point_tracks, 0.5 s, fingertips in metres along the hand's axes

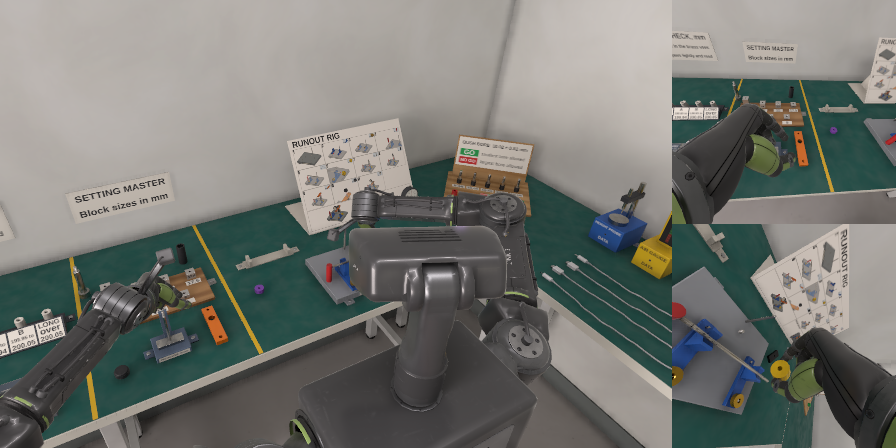R 105 25 1285, 46 58 68, -39 -55 74, 15, tips 15 26 124, 16 66 125, 6 46 63, -10 42 56, -22 42 51. L -317 153 960, 44 40 80, 68 44 -59, 11, tips 15 -29 124, 15 -65 125, 7 -44 74, -10 -40 66, -21 -39 60. Base. Camera 882, 2 -82 -57
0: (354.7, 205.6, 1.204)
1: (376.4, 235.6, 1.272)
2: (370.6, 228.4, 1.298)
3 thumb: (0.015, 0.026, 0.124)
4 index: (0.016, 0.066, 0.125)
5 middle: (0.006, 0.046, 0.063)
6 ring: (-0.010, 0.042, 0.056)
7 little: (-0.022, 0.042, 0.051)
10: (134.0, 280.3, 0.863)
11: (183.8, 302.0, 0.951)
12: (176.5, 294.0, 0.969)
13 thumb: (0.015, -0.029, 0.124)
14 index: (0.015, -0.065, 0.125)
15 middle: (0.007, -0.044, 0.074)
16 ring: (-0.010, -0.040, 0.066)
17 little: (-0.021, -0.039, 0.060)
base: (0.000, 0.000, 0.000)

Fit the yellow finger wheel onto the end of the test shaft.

0: (370.3, 218.2, 1.277)
1: (399.3, 238.5, 1.337)
2: (395.2, 236.1, 1.353)
3 thumb: (0.017, 0.046, 0.117)
4 index: (0.019, 0.045, 0.118)
5 middle: (0.006, 0.046, 0.062)
6 ring: (-0.010, 0.043, 0.056)
7 little: (-0.022, 0.042, 0.050)
10: (134.2, 280.2, 0.864)
11: (184.0, 301.9, 0.951)
12: (176.6, 293.9, 0.969)
15 middle: (0.007, -0.044, 0.073)
16 ring: (-0.010, -0.041, 0.065)
